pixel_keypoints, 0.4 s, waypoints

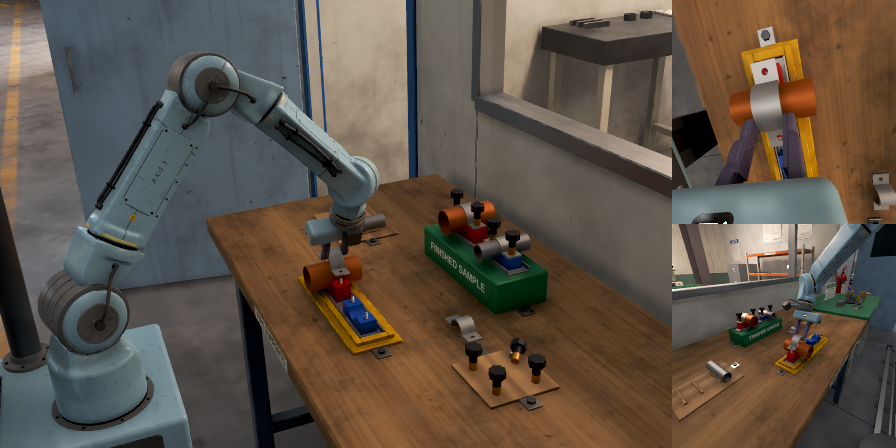R 12 50 1509, -11 66 74, 93 -19 31, 29. Base. Camera 774, -6 -91 -41

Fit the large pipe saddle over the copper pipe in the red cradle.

R511481501499542504509539498 B500500500
